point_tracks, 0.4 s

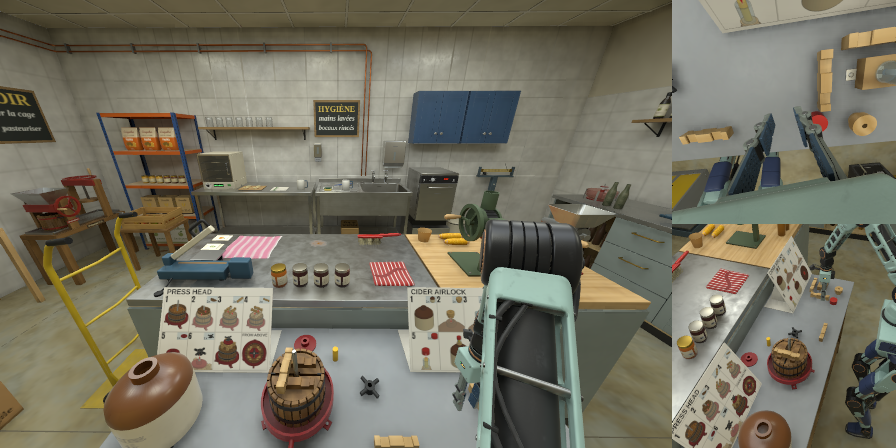R 374 506 645, -1 93 36, 99 -4 13, 36. Base. Camera 817, 0 -93 -37
0: (475.5, 370.5, 0.601)
1: (456.4, 400.8, 0.642)
2: (474.3, 398.2, 0.649)
base: (0.000, 0.000, 0.000)

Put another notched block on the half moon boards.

0: (498.7, 375.3, 0.611)
1: (477.7, 403.1, 0.655)
2: (497.2, 403.5, 0.654)
